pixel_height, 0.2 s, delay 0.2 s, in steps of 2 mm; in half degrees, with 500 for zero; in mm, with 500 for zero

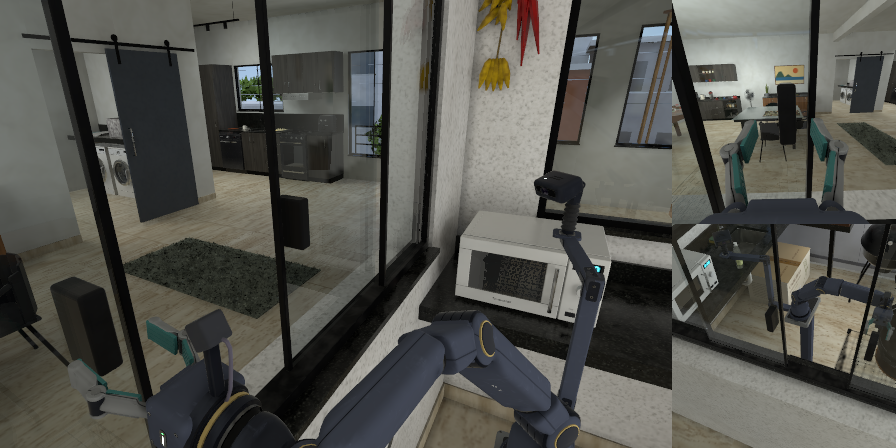R -221 246 317, -85 -18 49, 50 0 86, 67. Camera 1691, -1 34 94, 100 2 0

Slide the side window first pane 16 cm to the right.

R103331726500500500458
